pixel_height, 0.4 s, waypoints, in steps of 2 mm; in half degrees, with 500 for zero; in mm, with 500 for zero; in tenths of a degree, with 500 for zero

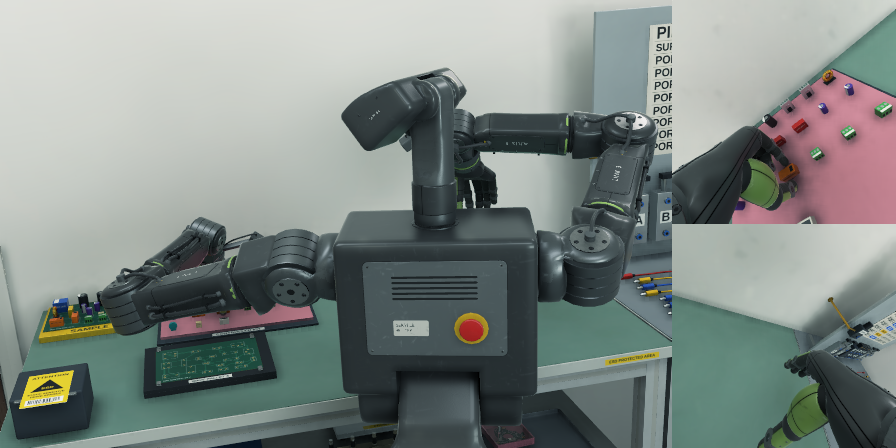R 226 506 1597, 0 100 0, 40 0 92, 96, tips 15 -12 123, 21 106 124, 4 106 125, -13 107 122, -28 104 102. L -299 710 1706, 0 100 -1, 17 -1 -98, 11, tips 15 -28 125, 15 -65 126, 6 -43 75, -10 -40 66, -21 -39 60. Base. Camera 1559, -2 30 95, 100 7 0

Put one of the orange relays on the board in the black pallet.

R465216526 L221304425500500500489t500490500i500509500m500500500l500500500 B500500500
